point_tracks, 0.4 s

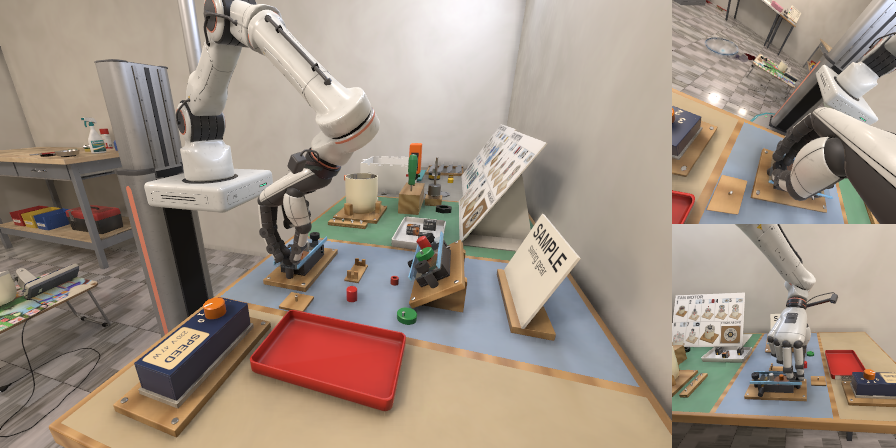R -100 59 633, 1 94 33, -83 -18 53, 13, tips 21 48 176, 34 81 178, 9 84 178, -14 58 84, -30 58 76. Base. Camera 340, -3 -94 -34
0: (282.7, 195.0, 0.593)
1: (292.7, 253.4, 0.624)
2: (280.9, 249.8, 0.641)
3: (0.021, 0.048, 0.176)
4: (0.034, 0.081, 0.178)
5: (0.009, 0.084, 0.178)
6: (-0.014, 0.058, 0.084)
7: (-0.030, 0.058, 0.076)
base: (0.000, 0.000, 0.000)

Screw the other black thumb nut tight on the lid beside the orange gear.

0: (281.8, 195.8, 0.591)
1: (286.5, 254.4, 0.622)
2: (286.6, 250.2, 0.641)
3: (0.024, 0.060, 0.173)
4: (0.032, 0.071, 0.175)
5: (0.009, 0.075, 0.174)
6: (-0.015, 0.059, 0.080)
7: (-0.030, 0.059, 0.072)
